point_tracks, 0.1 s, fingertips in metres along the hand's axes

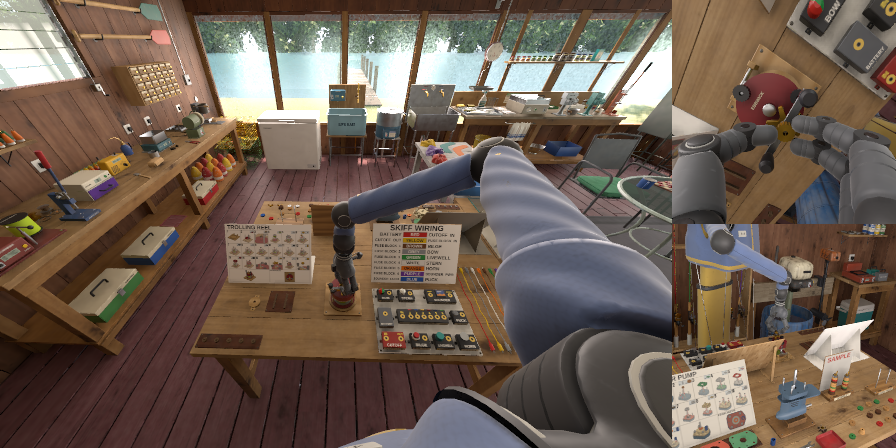R 29 257 940, 0 77 63, 46 56 -69, 15, tips 0 -19 159, 15 18 160, -15 18 160. Base. Camera 938, 0 -77 -63
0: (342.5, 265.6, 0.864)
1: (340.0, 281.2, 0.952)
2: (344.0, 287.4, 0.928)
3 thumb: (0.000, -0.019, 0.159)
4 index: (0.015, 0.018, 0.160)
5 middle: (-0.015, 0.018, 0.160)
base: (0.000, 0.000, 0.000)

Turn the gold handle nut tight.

0: (342.3, 265.4, 0.864)
1: (339.6, 281.7, 0.950)
2: (344.1, 286.6, 0.931)
3 thumb: (0.000, -0.017, 0.158)
4 index: (0.015, 0.016, 0.159)
5 middle: (-0.015, 0.016, 0.159)
